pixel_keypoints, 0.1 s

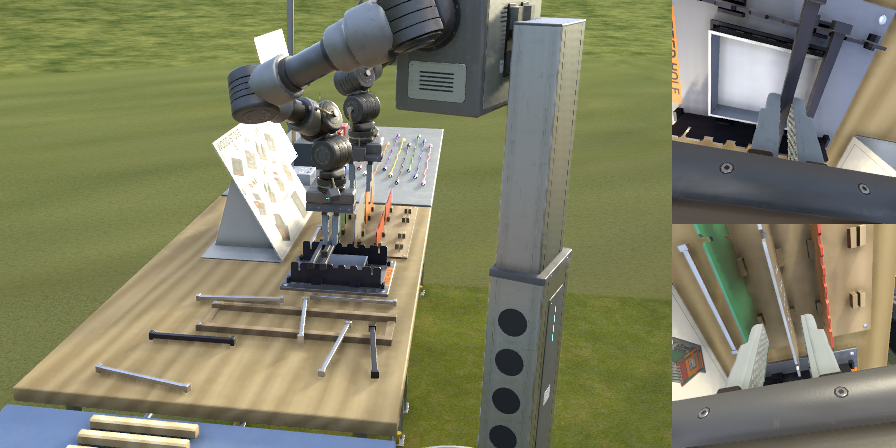R 65 -100 2140, -1 95 31, 99 6 -15, 32. L -13 36 1908, -1 95 30, -99 -6 14, 9. Base. Camera 708, 1 -95 -31

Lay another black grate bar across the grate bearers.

R524376500514442500533443500 L504452505499525505507525506
